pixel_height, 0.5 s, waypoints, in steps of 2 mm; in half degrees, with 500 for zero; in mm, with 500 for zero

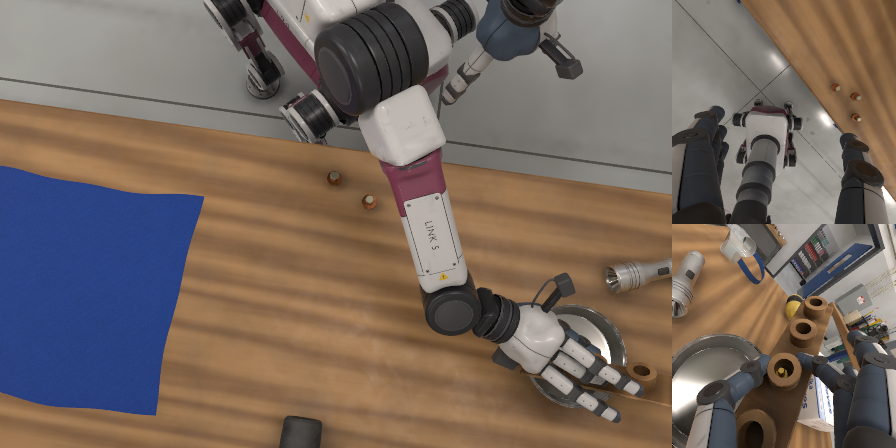R 358 952 26, 89 31 -33, 4 -78 -63, 25, tips 0 -23 144, 23 77 145, 0 20 145, -23 77 145. L 218 853 412, 0 100 0, -80 0 -60, 126, tips 0 76 145, 23 -74 147, 0 -74 147, -23 -74 147. Camera 1918, 1 98 22, 100 -1 0

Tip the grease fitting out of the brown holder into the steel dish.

R596363482473492504486t500524490i500500500m500465482r500500500 L495063532
